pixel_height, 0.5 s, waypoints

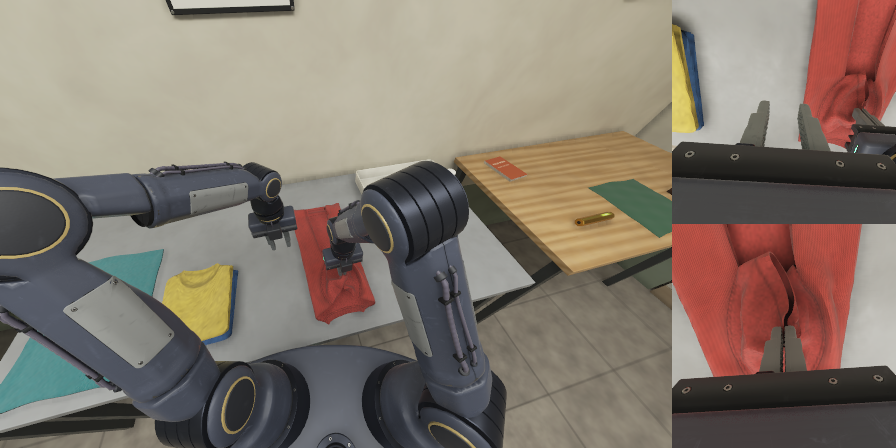R 20 659 351, 0 100 1, 96 0 27, 2. L -158 527 368, 0 100 0, 96 0 26, 31. Base. Head 0 50. Camera 708, 0 77 64, 100 0 0

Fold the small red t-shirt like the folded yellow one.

R347270047500501500498 L280242181501500500500 B500500499 E500499
